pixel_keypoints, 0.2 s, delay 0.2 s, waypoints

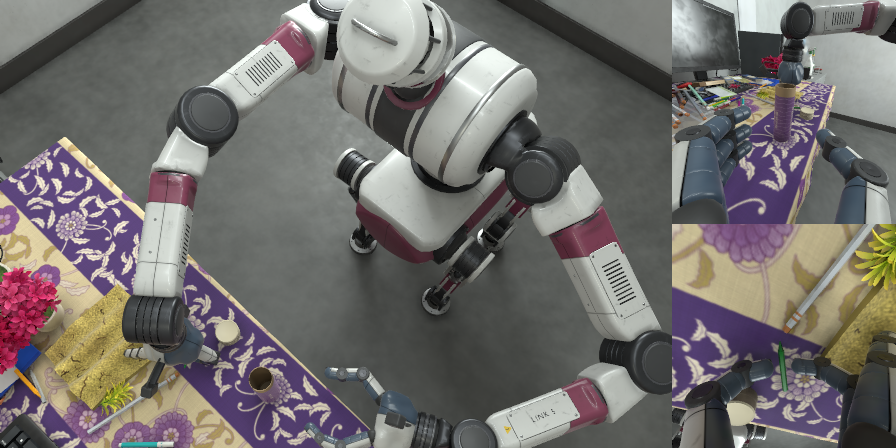R -272 239 999, -5 44 90, -97 -23 6, 18, tips 0 -20 128, 23 99 132, 0 15 129, -23 102 129. L -17 288 886, -95 -23 20, 29 -86 42, 75, tips 0 47 145, 23 -45 147, 0 -45 147, -23 -45 147. Camera 1757, -1 -45 -90

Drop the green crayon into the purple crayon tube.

R338671510364701509341691509t500501501i500504497m500502501r500500500 L560798500497720501479812499t500500500i500500500m500500500r500500500
